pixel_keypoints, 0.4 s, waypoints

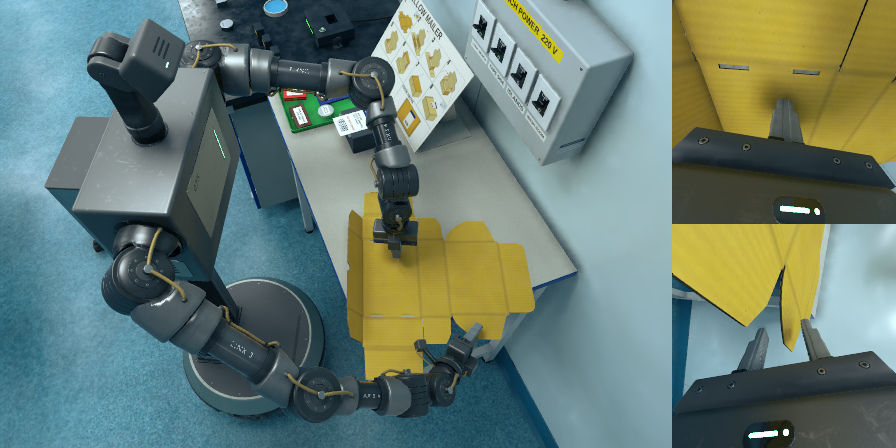R 344 277 1260, 62 -43 66, 5 -81 -58, 46. L 164 79 1374, 12 60 79, 98 7 -20, 0. Base. Camera 2121, -5 -51 -86

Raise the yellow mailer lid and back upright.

R618694514637664513642637514 L558504507562544507554543507 B500500500
